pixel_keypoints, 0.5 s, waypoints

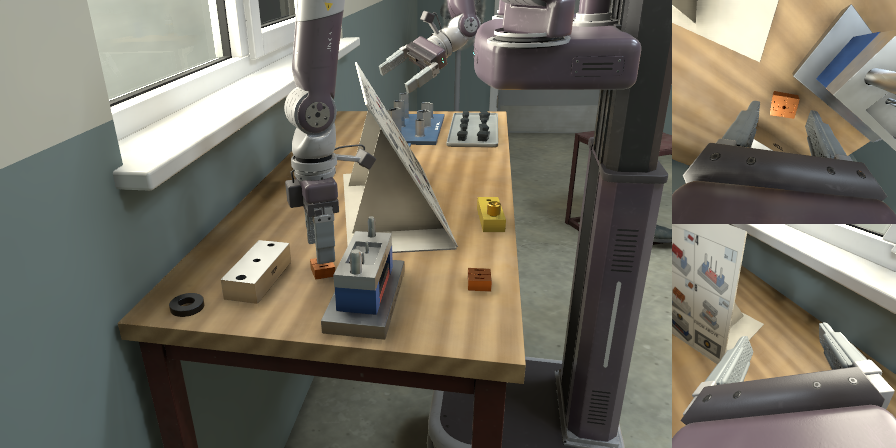R 152 -365 1440, -78 60 -16, -56 -57 61, 94. L -25 35 947, 6 91 41, 23 39 -89, 66. Base. Camera 471, -6 -91 -41

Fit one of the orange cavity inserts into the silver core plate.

R596240500574294500546266500 L480450512491568512481534511 B500500500
